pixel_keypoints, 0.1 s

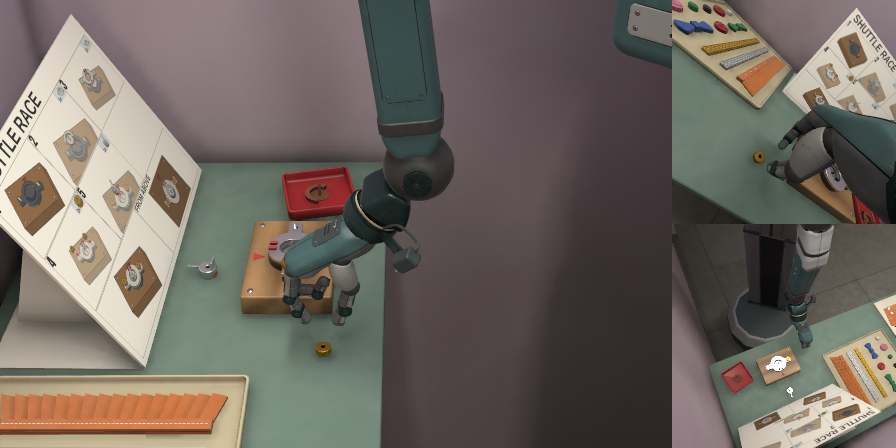R -17 108 1208, 4 80 60, -99 -3 11, 12, tips 15 27 125, 15 66 125, 6 44 74. Base. Camera 861, -4 -80 -60

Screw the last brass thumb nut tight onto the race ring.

R479517501498637501471635501t500500500i500500500m500500500 B500500500
